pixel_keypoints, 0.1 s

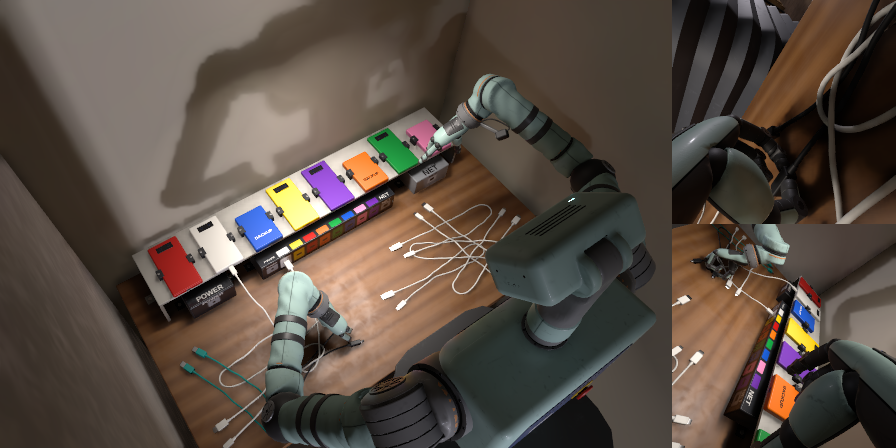R 251 -166 1337, -6 47 88, -94 27 -20, 61, tips 13 -11 103, 13 89 104, 5 37 62. L 9 258 1352, 17 31 94, -80 -51 31, 1, tips 14 -29 89, 18 -48 90, 6 -37 61. Base. Camera 2074, 2 -54 -84

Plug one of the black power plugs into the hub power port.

R613350500615392499588402500t500500500i501500500m500500500 L494645501500653500505657501t503483490i502515491m500500497
